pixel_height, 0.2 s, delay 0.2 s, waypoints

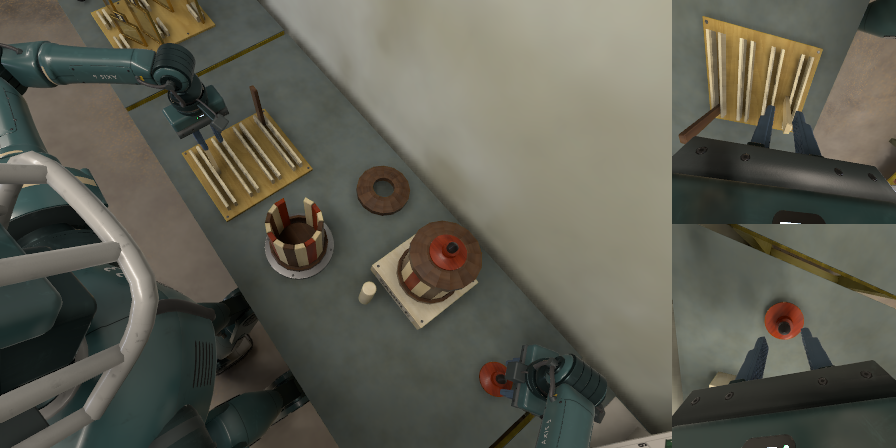R 368 797 -10, -1 100 0, -36 0 -93, 47. L -266 694 483, 1 100 0, -81 0 -58, 26. Base. Camera 871, 2 93 38, 100 -2 0

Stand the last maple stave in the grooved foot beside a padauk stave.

R509378073501501499500 L197133170500508501500 B500500500
